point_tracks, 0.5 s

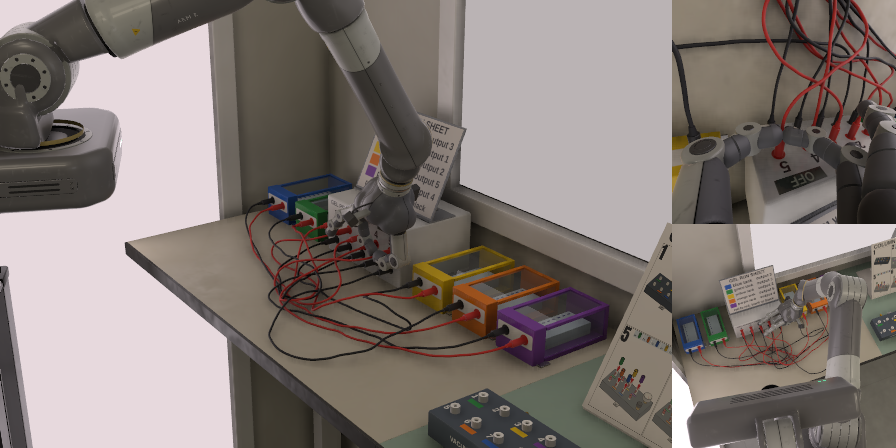R 71 58 1883, -17 71 68, -58 -63 52, 0, tips 0 -14 159, 30 95 176, 0 8 160, -30 94 176. Base. Camera 1590, -1 -93 -36
0: (386.1, 207.9, 1.801)
1: (376.3, 257.7, 1.878)
2: (369.9, 250.8, 1.888)
3: (0.000, -0.014, 0.159)
4: (0.030, 0.095, 0.176)
5: (0.000, 0.008, 0.160)
6: (-0.030, 0.094, 0.176)
base: (0.000, 0.000, 0.000)

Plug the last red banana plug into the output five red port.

0: (386.5, 207.6, 1.800)
1: (377.1, 257.3, 1.877)
2: (370.7, 250.4, 1.887)
3: (0.000, -0.006, 0.154)
5: (0.000, -0.004, 0.153)
6: (-0.030, 0.096, 0.176)
